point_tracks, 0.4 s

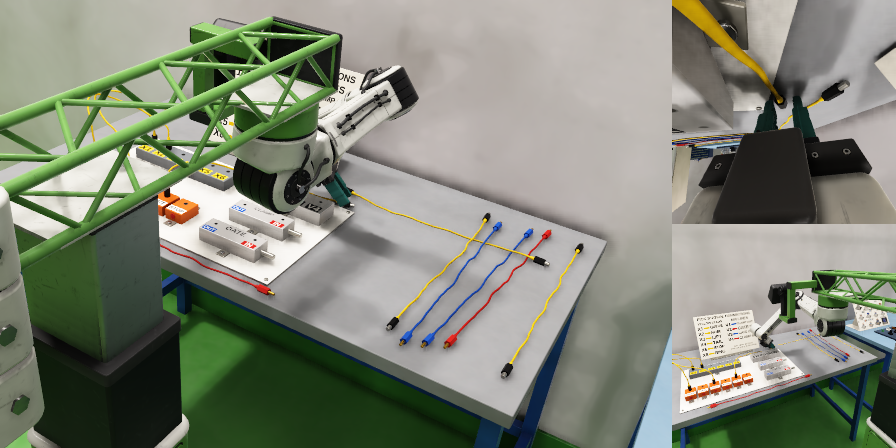R 19 -68 1896, 53 76 37, 14 -51 85, 26. Base. Camera 1813, 8 -85 -53
0: (317.1, 158.9, 1.851)
1: (341.4, 200.6, 1.877)
2: (343.8, 192.0, 1.915)
base: (0.000, 0.000, 0.000)

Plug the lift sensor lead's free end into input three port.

0: (317.4, 158.3, 1.862)
1: (341.6, 199.8, 1.888)
2: (343.9, 191.1, 1.926)
